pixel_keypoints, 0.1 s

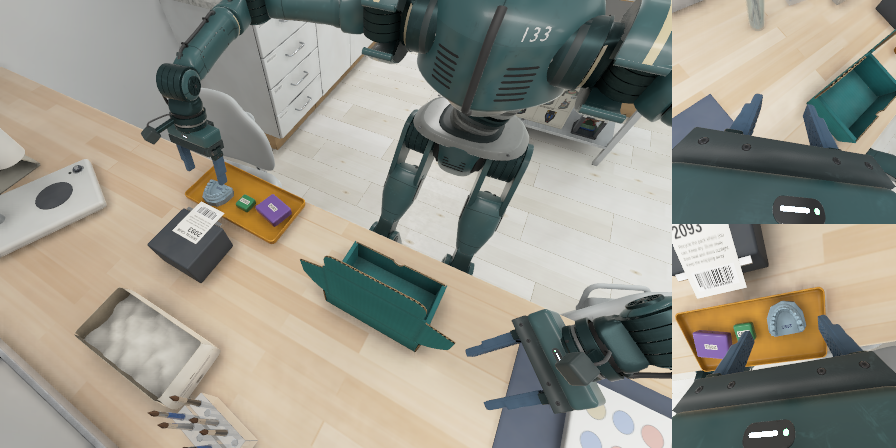R -307 -123 762, -5 69 72, -88 -37 30, 90. L 213 217 462, -66 50 57, -16 -83 54, 58. Base. Camera 646, -5 -55 -83

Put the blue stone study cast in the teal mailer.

R357355506 L737692500
